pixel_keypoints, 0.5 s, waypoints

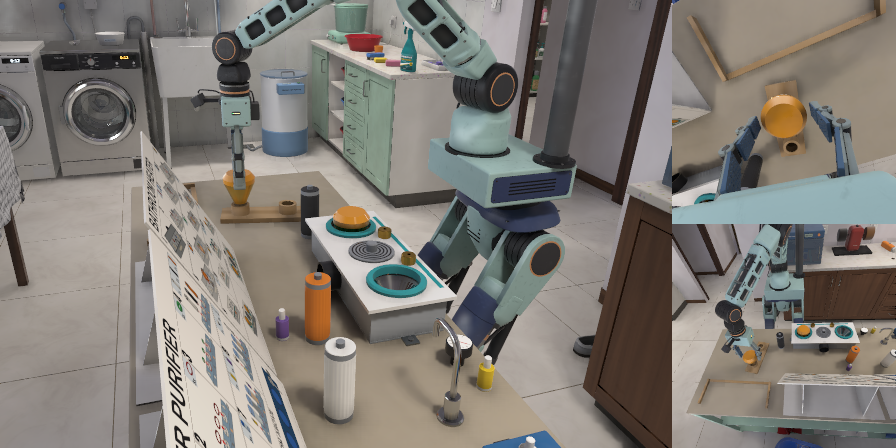R -222 -113 1301, -2 91 41, -19 -41 89, 87. Base. Camera 1361, 2 -91 -41

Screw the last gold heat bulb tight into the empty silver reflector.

R400348500403435508402416493 B500500500
